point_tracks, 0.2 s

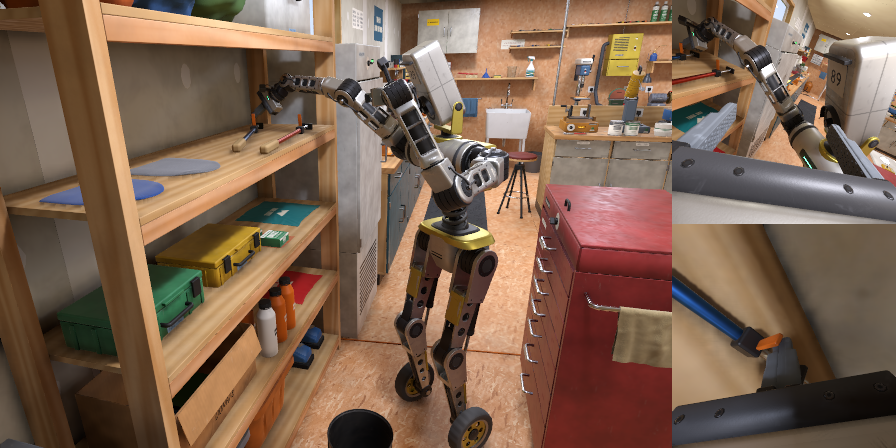R -348 -463 1895, -74 54 40, -53 -84 14, 0. L 152 -378 1303, 0 -28 96, 99 -14 -4, 110. Camera 1539, -2 -94 -34
0: (272.7, 96.1, 1.847)
1: (254.5, 116.3, 1.893)
2: (252.1, 112.6, 1.896)
10: (392.1, 93.7, 1.187)
11: (409.1, 90.5, 1.300)
12: (365.0, 97.3, 1.305)

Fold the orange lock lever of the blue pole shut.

0: (272.2, 96.2, 1.828)
1: (253.9, 116.6, 1.875)
2: (251.5, 112.8, 1.878)
10: (392.1, 93.8, 1.187)
11: (409.1, 90.5, 1.300)
12: (365.0, 97.3, 1.305)
